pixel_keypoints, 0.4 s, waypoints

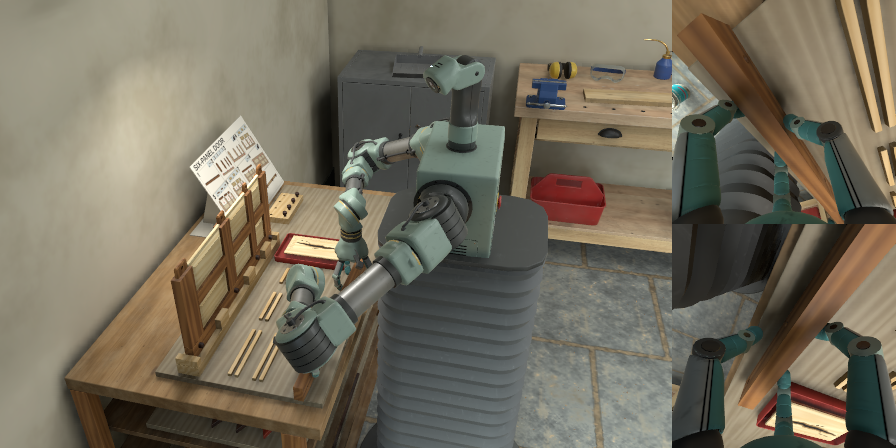R 47 162 1885, 3 84 54, -96 -13 26, 66, tips 0 -36 148, 38 20 147, -38 22 146. L -65 334 1616, 2 84 54, -96 -14 25, 54, tips 0 7 146, 40 -27 147, -40 -28 147. Base. Camera 2012, -3 -85 -53

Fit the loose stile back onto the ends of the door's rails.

R514531500526584501503579499t500524495i500500500m499500500 L471645500462695499485702501t500489494i500504500m500506500 B500500500
